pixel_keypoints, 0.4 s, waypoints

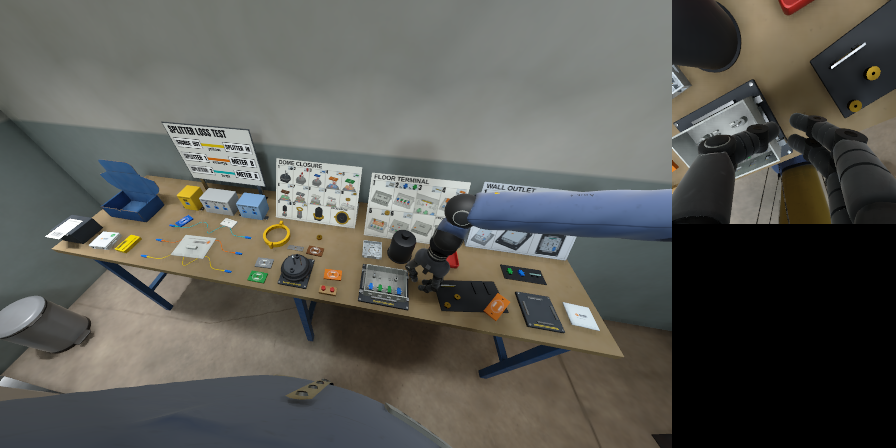R 312 213 838, -3 66 75, 75 51 -42, 11, tips 0 -17 176, 15 16 178, -15 16 178. Base. Camera 853, 0 -67 -74

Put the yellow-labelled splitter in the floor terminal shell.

R615555511599573517607587503t500500500i500500499m500501500 B500500500
